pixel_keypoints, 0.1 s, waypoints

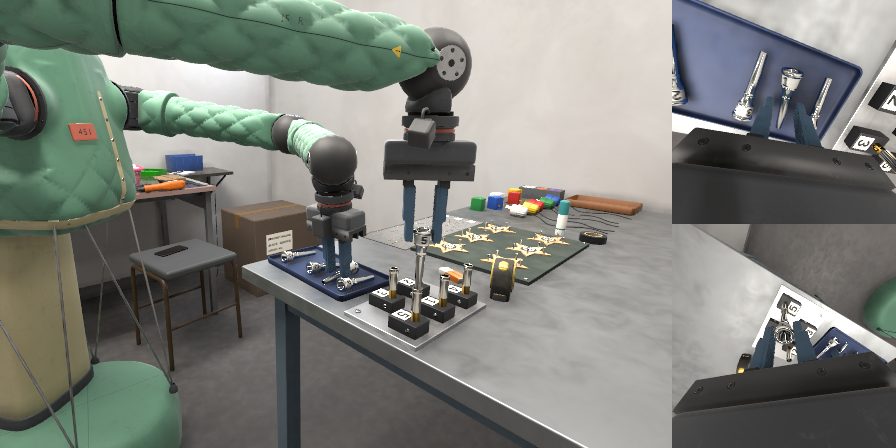R 117 11 538, -1 97 26, -100 -3 9, 26. L 3 85 765, 5 95 32, 71 19 -68, 28. Camera 1106, 2 -97 -26

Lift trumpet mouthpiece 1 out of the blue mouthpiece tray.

R591402512591535513576534509 L497482501504572515497568490
